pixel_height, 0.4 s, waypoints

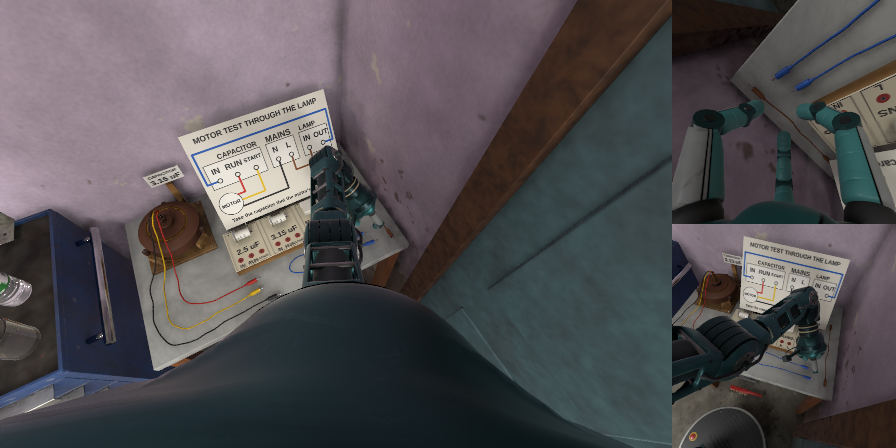R 87 774 454, 26 96 10, -72 12 69, 42, tips 0 -35 153, 23 13 153, -23 13 153. Camera 888, 0 87 49, 100 0 0

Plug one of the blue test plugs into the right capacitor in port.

R367220110495470487484t500509499i496498499m504498499
